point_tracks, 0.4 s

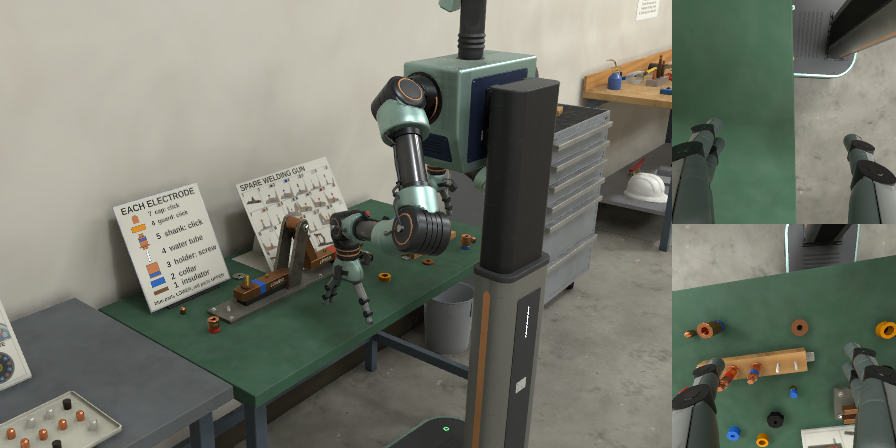R 313 -22 2254, 1 93 36, -72 26 -64, 126, tips 0 -75 146, 12 74 147, -12 74 147. L 32 219 1832, 1 93 36, 69 26 -68, 126, tips 0 75 146, 12 -74 146, -12 -74 147. Base. Camera 940, -1 -93 -36
0: (435.0, 180.0, 2.211)
1: (447.7, 210.3, 2.301)
2: (418.6, 221.9, 2.207)
3: (0.000, -0.075, 0.146)
4: (0.012, 0.074, 0.147)
5: (-0.012, 0.074, 0.147)
10: (346.9, 265.6, 1.788)
11: (367.6, 317.6, 1.783)
12: (327.9, 298.5, 1.882)
13: (0.000, 0.075, 0.146)
14: (0.012, -0.074, 0.146)
15: (-0.012, -0.074, 0.147)
base: (0.000, 0.000, 0.000)

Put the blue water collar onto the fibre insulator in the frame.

0: (435.1, 180.1, 2.213)
1: (447.8, 210.5, 2.304)
2: (418.7, 222.0, 2.210)
10: (347.2, 264.9, 1.791)
11: (367.7, 316.9, 1.785)
12: (328.1, 297.9, 1.884)
14: (0.012, -0.074, 0.147)
base: (0.017, -0.097, -0.191)
